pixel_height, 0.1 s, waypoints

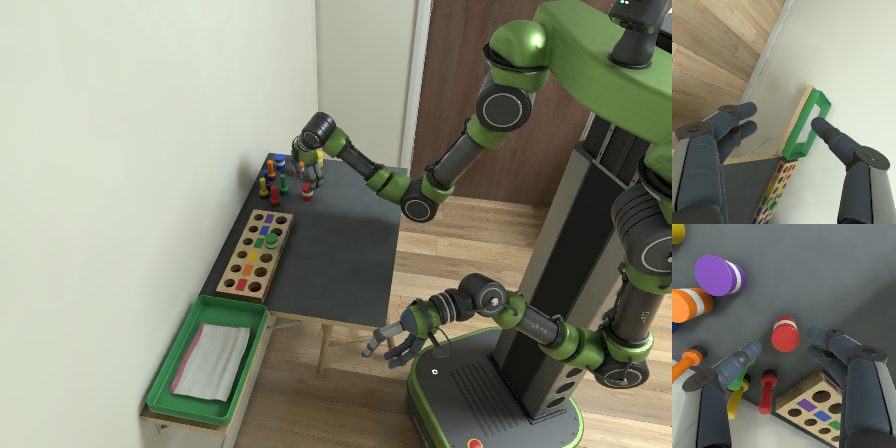R -91 975 1219, 0 100 0, 63 0 -78, 50, tips 0 -34 145, 12 33 146, -12 33 147. L 92 883 545, -67 71 -23, -67 -71 -23, 60, tips 0 39 145, 12 -38 146, -12 -38 147. Base. Camera 1045, 0 69 72, 100 0 0

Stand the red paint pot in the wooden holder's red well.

R306184057500499500501t500500500i500500500m500501500 L380354162500500500501t500500500i500500500m500500500 B500500500
